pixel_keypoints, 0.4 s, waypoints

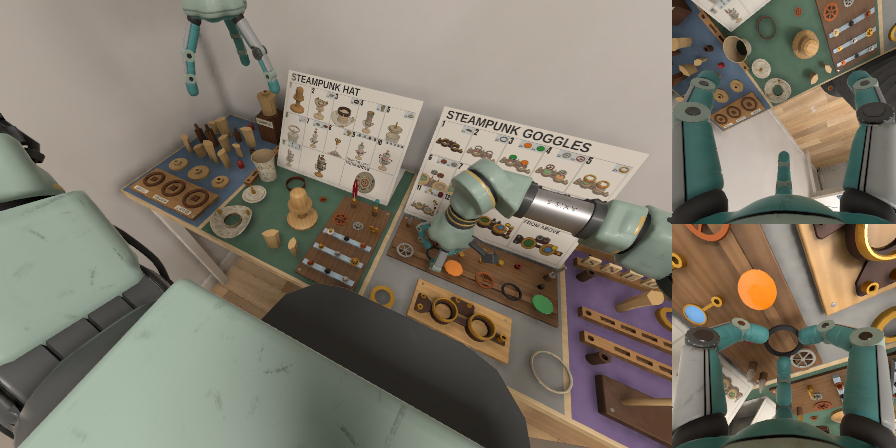R 248 77 607, 0 59 81, -100 8 -6, 37, tips 0 -27 133, 22 13 132, -23 14 132. L -184 -276 455, 0 60 80, 90 36 -27, 142, tips 0 82 147, 71 -41 147, -71 -41 147. Base. Head 26 53. Camera 1385, 0 -59 -80

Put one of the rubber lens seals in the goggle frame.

R663571319642606349623608350t500505498i495496497m507496497 L375149499437292499369267499 B500500500
